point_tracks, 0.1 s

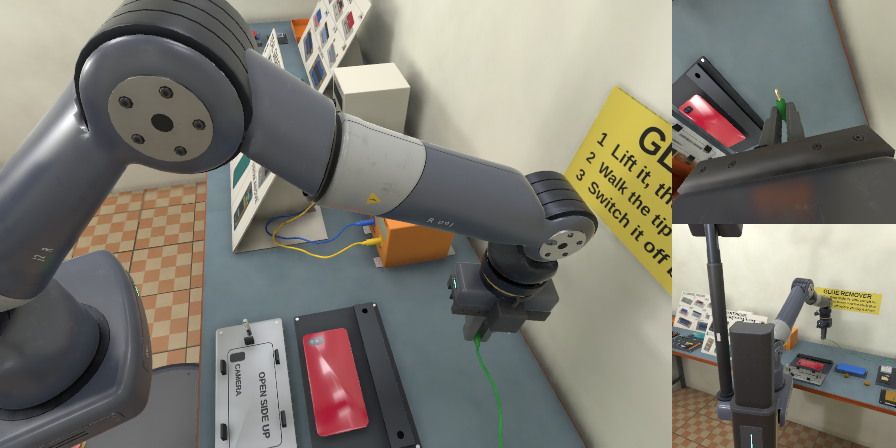R 195 148 531, -3 70 72, 100 7 -3, 10. Base. Camera 602, 0 -68 -74
0: (505.9, 278.7, 0.445)
1: (464.9, 329.0, 0.531)
2: (486.7, 330.8, 0.530)
base: (0.000, 0.000, 0.000)

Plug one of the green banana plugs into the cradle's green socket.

0: (487.9, 257.6, 0.435)
1: (449.6, 311.3, 0.523)
2: (465.3, 314.8, 0.520)
